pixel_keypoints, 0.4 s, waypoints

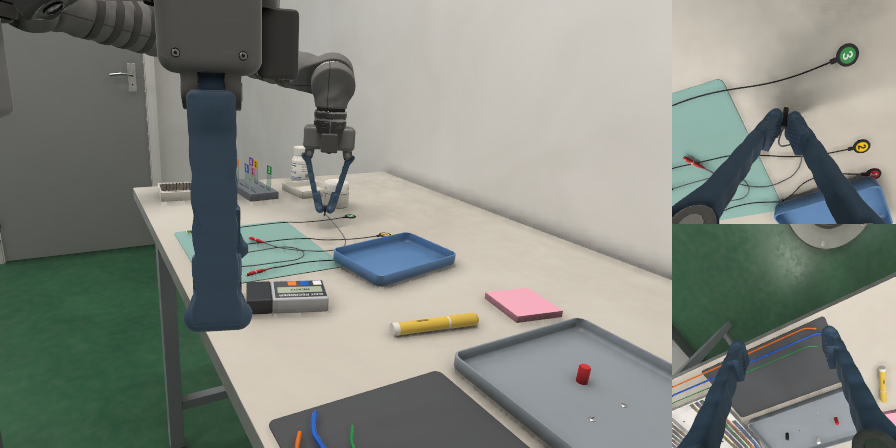R -73 27 308, -4 95 31, -19 -31 93, 85. L -22 -37 1002, -6 96 28, 100 5 4, 4. Camera 320, 5 -95 -31

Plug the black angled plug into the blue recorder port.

R380265502 L495335475491427449482426446
